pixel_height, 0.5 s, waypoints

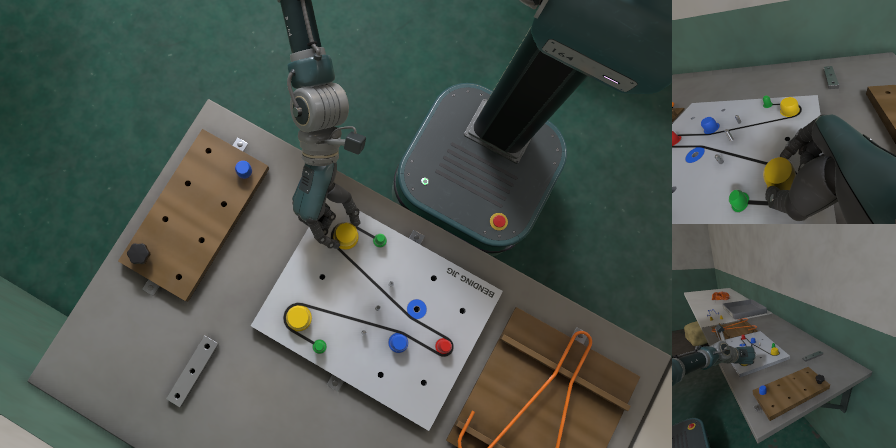R 9 1124 195, 52 72 -47, -67 0 -74, 22, tips 15 21 124, 14 71 126, 7 45 63, -10 42 56, -22 41 51. Base. Camera 1184, 0 98 18, 100 0 0

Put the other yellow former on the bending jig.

R343232047500500500485t501510498i502489498m500500500r500500500l500500500 B500499500
